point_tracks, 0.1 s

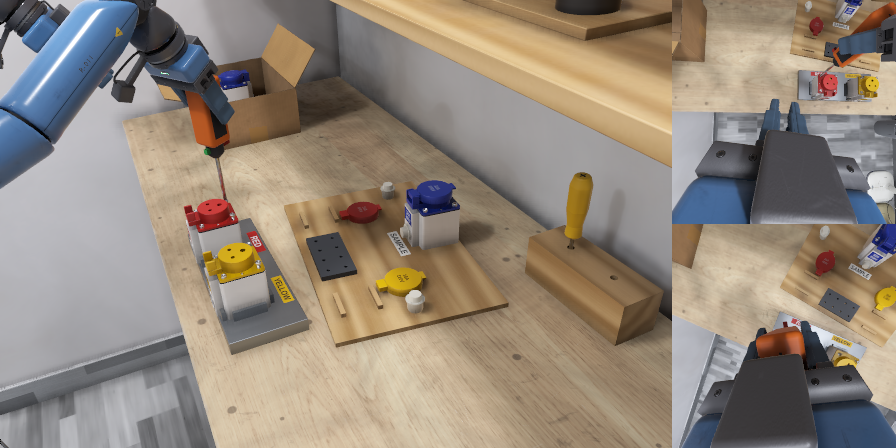R -196 -181 959, 33 51 79, 81 27 -52, 46. L -388 -247 1008, 65 54 53, 25 51 -82, 15. Base. Camera 614, -7 -84 -54
0: (169.2, 53.1, 0.864)
1: (196.5, 105.3, 0.976)
2: (226.1, 112.4, 0.942)
10: (35.5, 22.6, 0.944)
11: (100.6, 77.8, 0.993)
12: (102.0, 71.4, 1.022)
base: (0.000, 0.000, 0.000)

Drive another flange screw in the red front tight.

0: (171.9, 60.9, 0.870)
1: (201.7, 112.8, 0.978)
2: (224.2, 118.5, 0.952)
10: (37.2, 22.9, 0.946)
11: (102.0, 78.1, 0.995)
12: (103.4, 71.7, 1.024)
